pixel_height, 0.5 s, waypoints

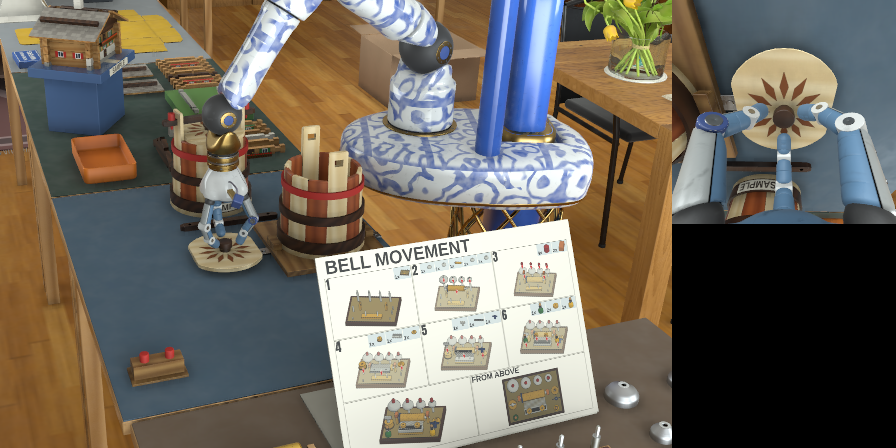R -181 854 1652, 1 100 0, -99 1 13, 39, tips 0 -29 146, 23 13 146, -23 13 146. Base. Camera 899, 2 44 90, 100 -4 0

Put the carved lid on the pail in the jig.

R224240034500501500507t500500501i503502501m497502501 B500500500
